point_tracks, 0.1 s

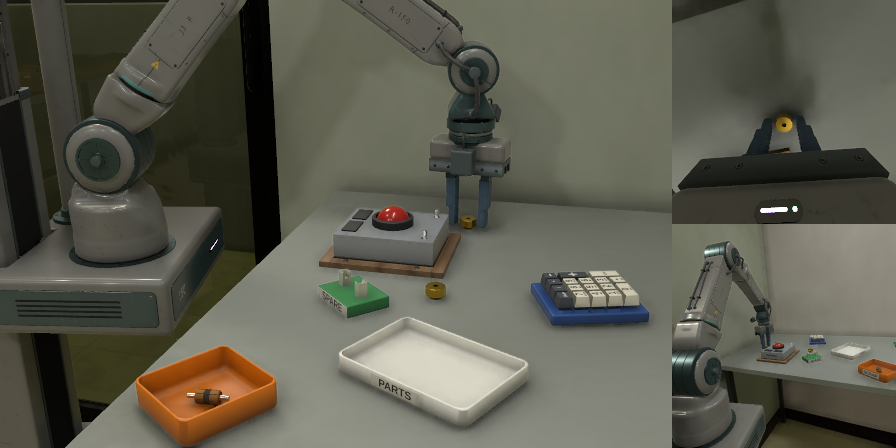R 200 -11 1148, 3 94 33, 90 12 -42, 34. Camera 396, -3 -94 -33
0: (469.4, 138.6, 1.108)
1: (449.6, 214.0, 1.159)
2: (484.6, 218.2, 1.136)

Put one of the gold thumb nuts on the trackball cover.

0: (469.4, 138.5, 1.108)
1: (452.5, 214.3, 1.157)
2: (481.7, 217.8, 1.138)
